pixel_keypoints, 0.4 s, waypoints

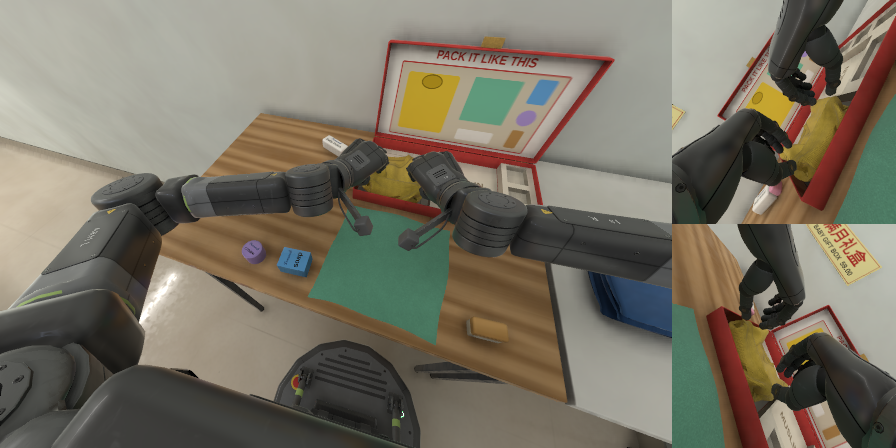R 189 -92 505, 22 -2 97, -43 -90 8, 17, tips 15 31 124, 21 63 125, 4 63 125, -13 63 122, -28 65 109. L 85 -121 530, 22 -2 97, -70 69 18, 17, tips 15 -30 125, 21 -63 126, 4 -63 125, -12 -63 121, -28 -65 109. Base. Camera 455, -4 -55 -83

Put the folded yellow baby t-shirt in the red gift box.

R676363264641447295630423323t500499500i500500500m500501500r500501500l500501500 L487322369487405370503386401t500500500i500499500m500500500r500499500l500500500 B500500500
